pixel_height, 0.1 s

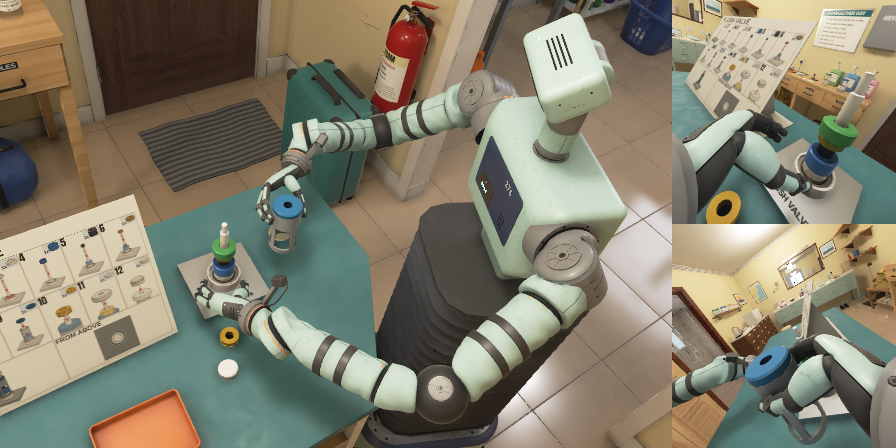R 37 919 785, 31 26 -92, -95 -1 -32, 53, tips 12 5 105, 18 70 106, 3 71 105. L -71 1018 671, -11 52 85, 99 -1 14, 63, tips 12 -2 105, 18 -77 106, 4 -77 106. Base. Camera 1105, 11 76 64, 99 -15 0

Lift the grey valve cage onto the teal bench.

R288228136500495500485t501518499i500490499m500493499 L223279092511502503501t500500500i500500500m500500500 B500500500
